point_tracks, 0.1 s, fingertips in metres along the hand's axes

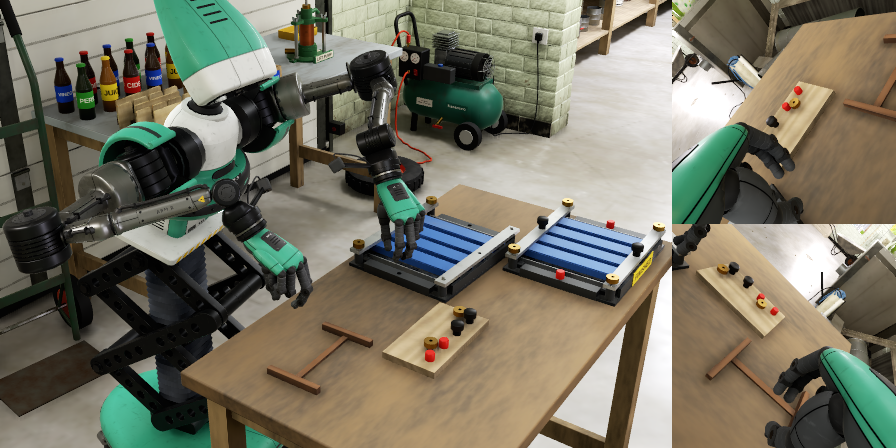R -89 131 1565, 1 89 47, 90 19 -38, 28, tips 15 25 124, 23 69 126, 6 68 125, -10 41 66, -21 39 59. L 116 51 1720, -1 89 46, -49 -41 77, 28, tips 15 -25 125, 24 -68 125, 6 -68 125, -10 -40 66, -22 -39 59. Base. Camera 940, 0 -89 -45
0: (283.3, 237.2, 1.510)
1: (274.2, 292.4, 1.575)
2: (297.6, 298.3, 1.556)
3 thumb: (0.015, 0.025, 0.124)
4 index: (0.023, 0.069, 0.126)
5 middle: (0.006, 0.068, 0.125)
6 ring: (-0.010, 0.041, 0.066)
7 little: (-0.021, 0.039, 0.059)
10: (395.5, 194.5, 1.665)
11: (386.8, 243.7, 1.739)
12: (399.6, 254.0, 1.702)
13 thumb: (0.015, -0.025, 0.125)
14 index: (0.024, -0.068, 0.125)
15 middle: (0.006, -0.068, 0.125)
16 ring: (-0.010, -0.040, 0.066)
17 little: (-0.022, -0.039, 0.059)
base: (0.000, 0.000, 0.000)

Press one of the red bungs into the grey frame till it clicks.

0: (278.4, 244.0, 1.505)
1: (269.8, 299.1, 1.570)
2: (293.0, 305.2, 1.551)
3 thumb: (0.015, 0.026, 0.125)
5 middle: (0.006, 0.069, 0.126)
6 ring: (-0.010, 0.040, 0.066)
10: (388.9, 205.7, 1.619)
11: (380.8, 255.8, 1.693)
12: (393.6, 266.7, 1.656)
17 little: (-0.021, -0.039, 0.059)
